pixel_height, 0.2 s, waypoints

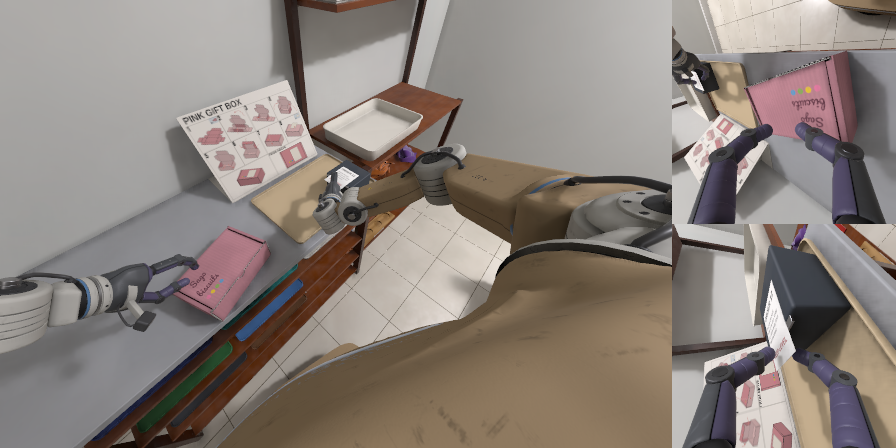R -3 521 579, 5 38 93, -2 93 -37, 19, tips 0 -18 146, 0 17 146. L -324 455 216, 28 76 58, -55 62 -55, 26, tips 0 21 147, 0 -21 147. Base. Head -32 52. Camera 600, 0 79 62, 100 0 0

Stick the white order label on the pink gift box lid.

R334183080500500500497t500501500i500500501 L186274146500500500499t500501500i500500500 B500500500 E500500
